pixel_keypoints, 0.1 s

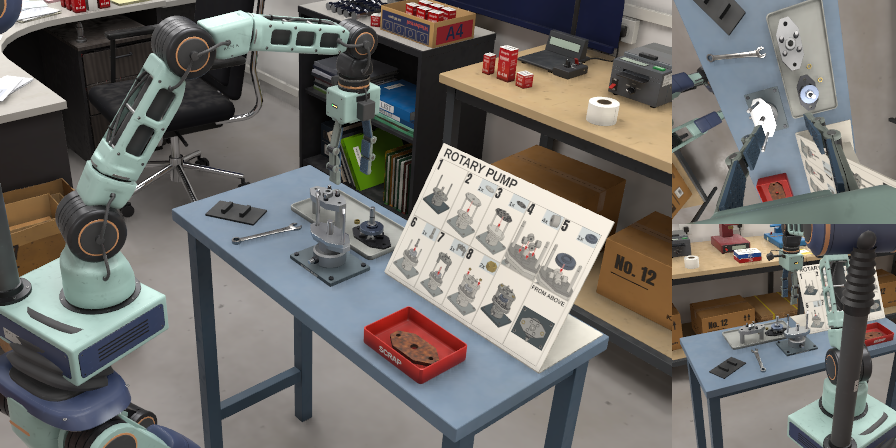R 31 -116 1784, -3 87 50, 78 -29 55, 70. Base. Camera 981, 2 -87 -49

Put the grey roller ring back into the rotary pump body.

R530348526511433526543417525 B500500500
